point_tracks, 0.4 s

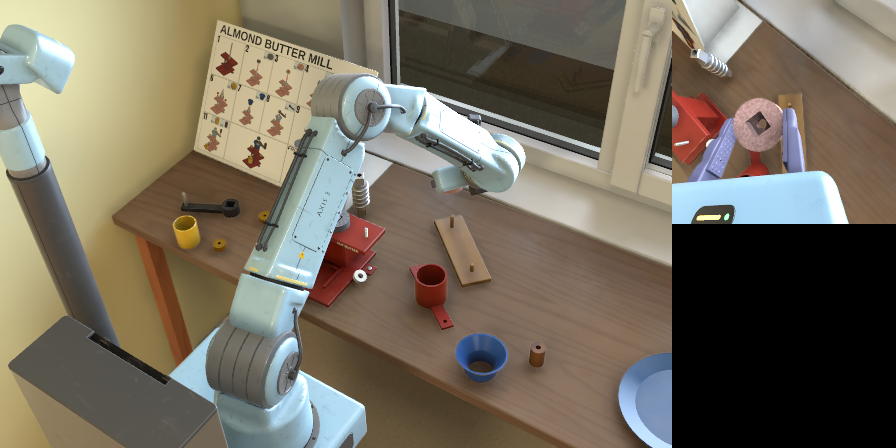R 248 -94 1703, -16 6 99, 95 -26 17, 52. Camera 1295, -7 -73 -68
0: (482.0, 167.3, 1.584)
1: (445.0, 179.4, 1.697)
2: (479.3, 170.2, 1.709)

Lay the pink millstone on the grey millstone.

0: (440.7, 143.8, 1.543)
1: (405.3, 159.0, 1.653)
2: (435.2, 149.6, 1.667)
